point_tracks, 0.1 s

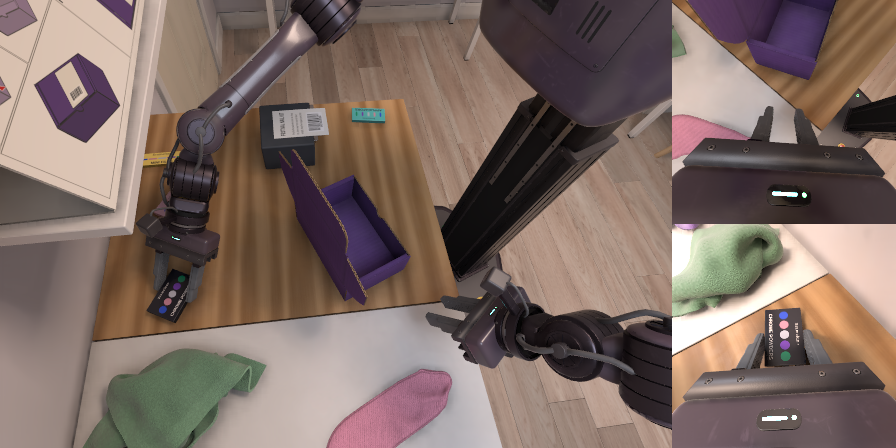R -290 116 665, -27 92 29, -94 -31 13, 55. L 168 138 583, -48 4 88, 71 -58 41, 30. Base. Camera 668, 4 -46 -88
0: (184.8, 226.4, 0.631)
1: (193.2, 294.3, 0.660)
2: (156.6, 280.4, 0.670)
10: (509.0, 326.0, 0.478)
11: (450.4, 299.8, 0.593)
12: (431.8, 321.0, 0.573)
base: (0.000, 0.000, 0.000)

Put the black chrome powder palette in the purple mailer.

0: (184.4, 226.2, 0.630)
1: (191.5, 293.6, 0.660)
2: (157.9, 280.9, 0.669)
10: (508.7, 326.2, 0.478)
11: (450.1, 299.9, 0.593)
12: (431.5, 321.2, 0.573)
